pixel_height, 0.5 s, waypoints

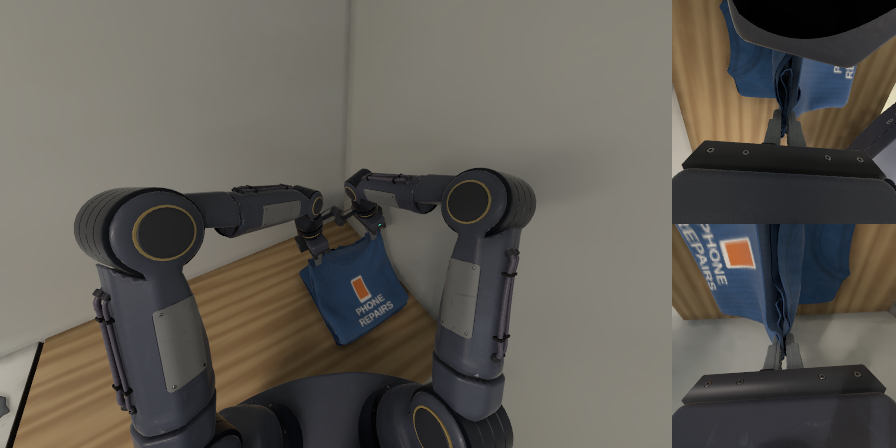R 121 561 506, 25 96 9, -52 5 85, 6. L -58 560 404, 7 100 -2, 52 -5 -85, 8. Base. Head -6 45. Camera 795, 0 71 70, 100 0 0

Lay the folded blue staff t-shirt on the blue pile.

R353239117489500496498 L306261117486501498501 B500500500 E501500
